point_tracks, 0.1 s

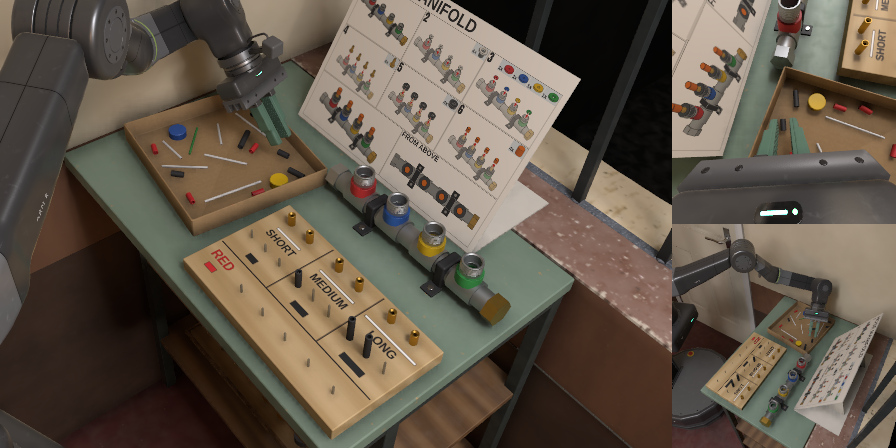R -95 -148 1259, 41 81 41, -54 58 -61, 16. Base. Camera 855, 7 -69 -72
0: (244.3, 67.5, 1.210)
1: (283.8, 127.6, 1.270)
2: (271.1, 138.7, 1.249)
base: (0.000, 0.000, 0.000)

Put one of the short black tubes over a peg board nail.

0: (245.1, 67.7, 1.209)
1: (284.5, 127.8, 1.270)
2: (271.8, 138.8, 1.248)
